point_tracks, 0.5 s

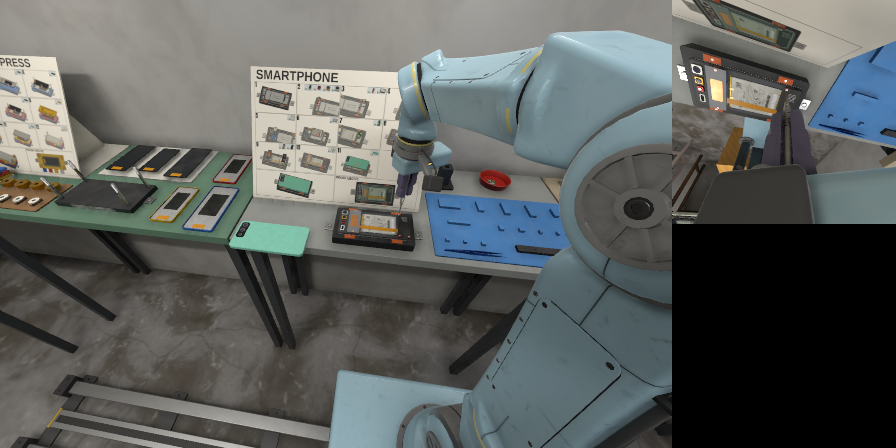R 139 -70 519, 1 69 72, 93 -27 25, 7. Base. Head 8 46. Camera 426, 0 -70 -72
0: (415.0, 134.3, 0.432)
1: (396.4, 190.8, 0.516)
2: (407.6, 187.7, 0.522)
base: (0.000, 0.000, 0.000)
head: (0.141, 0.802)

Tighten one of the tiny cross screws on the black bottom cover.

0: (417.0, 134.2, 0.431)
1: (403.3, 192.6, 0.510)
2: (403.7, 186.6, 0.524)
